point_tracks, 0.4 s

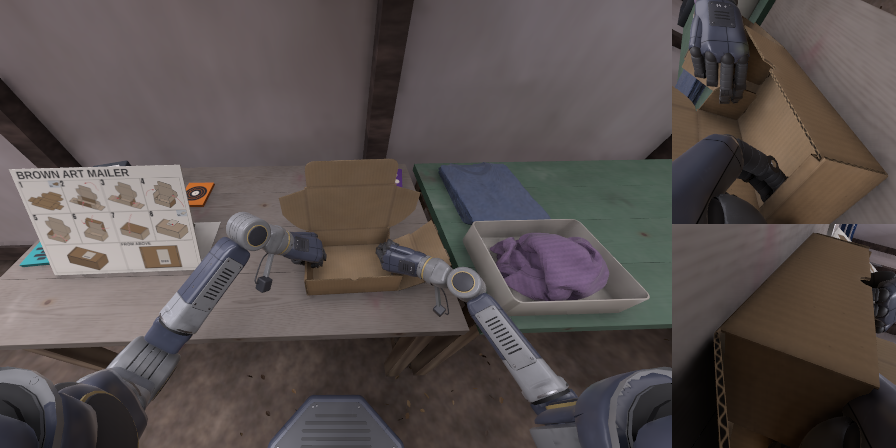R 152 73 707, -7 -38 92, -100 6 -5, 0, tips 14 41 123, 22 54 125, 4 52 125, -10 43 56, -22 42 51. L -76 108 676, -7 41 91, -100 3 -9, 8, tips 14 -35 123, 23 -57 123, 8 -57 122, -10 -43 56, -22 -41 51. Base. Head 0 48. Camera 623, 0 -67 -74
0: (400.0, 270.9, 0.596)
1: (390.3, 247.6, 0.707)
2: (383.6, 248.0, 0.706)
3: (0.014, 0.041, 0.123)
4: (0.022, 0.054, 0.125)
5: (0.004, 0.052, 0.125)
6: (-0.010, 0.043, 0.056)
7: (-0.022, 0.042, 0.051)
10: (306.3, 248.3, 0.567)
11: (302.9, 261.8, 0.675)
12: (312.8, 261.4, 0.678)
13: (0.014, -0.035, 0.123)
14: (0.023, -0.057, 0.123)
15: (0.008, -0.057, 0.122)
16: (-0.010, -0.043, 0.056)
17: (-0.022, -0.041, 0.051)
base: (0.000, 0.000, 0.000)
head: (0.000, 0.839)

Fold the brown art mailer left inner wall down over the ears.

0: (399.4, 273.2, 0.604)
1: (389.6, 248.9, 0.714)
2: (382.9, 249.4, 0.713)
3: (0.019, 0.068, 0.109)
4: (0.020, 0.039, 0.118)
5: (0.004, 0.038, 0.116)
6: (-0.010, 0.042, 0.056)
7: (-0.021, 0.042, 0.051)
10: (291.7, 249.0, 0.569)
11: (304.2, 262.0, 0.678)
12: (311.1, 261.2, 0.674)
13: (0.018, -0.059, 0.113)
14: (0.022, -0.048, 0.120)
15: (0.006, -0.045, 0.116)
16: (-0.010, -0.043, 0.055)
17: (-0.021, -0.041, 0.051)
head: (-0.002, 0.838)
